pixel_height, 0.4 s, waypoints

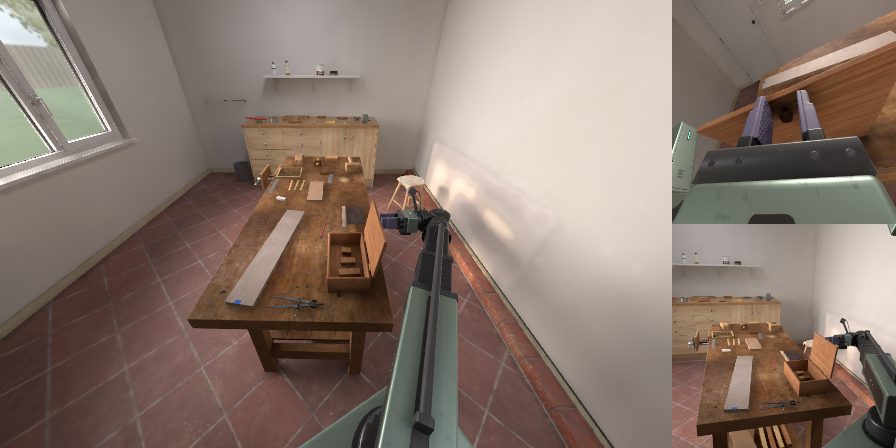R 167 437 645, -100 5 5, 6 25 97, 32. Base. Camera 657, 0 57 82, 100 0 0

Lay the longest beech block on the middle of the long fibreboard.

R385220219500500499505 B500500500
